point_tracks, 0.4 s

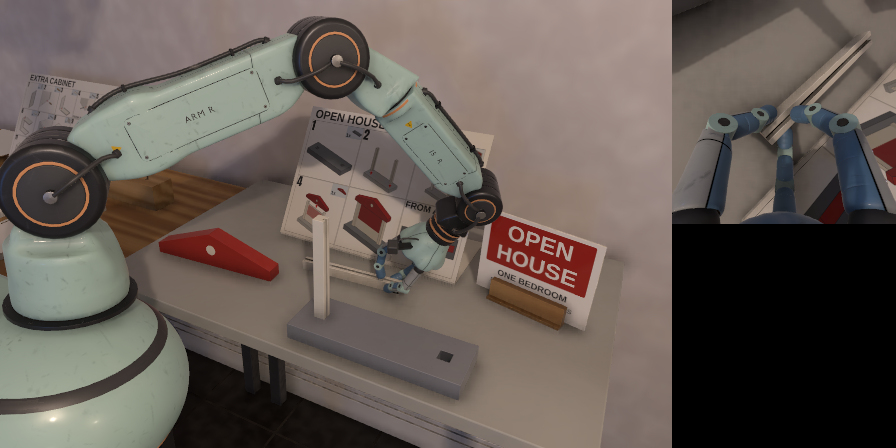R 103 107 1037, -52 60 60, 2 -70 72, 19, tips 0 -17 147, 14 8 146, -15 10 147. Base. Camera 595, 0 -89 -46
0: (427.1, 242.0, 0.965)
1: (388.9, 286.1, 1.024)
2: (387.8, 270.6, 1.051)
3: (0.000, -0.017, 0.147)
4: (0.014, 0.008, 0.146)
5: (-0.015, 0.010, 0.147)
base: (0.000, 0.000, 0.000)

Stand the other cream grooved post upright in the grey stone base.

0: (424.5, 225.9, 0.954)
1: (386.0, 267.8, 1.019)
2: (385.5, 259.9, 1.034)
3: (0.000, -0.010, 0.144)
4: (0.008, 0.005, 0.143)
5: (-0.005, 0.003, 0.143)
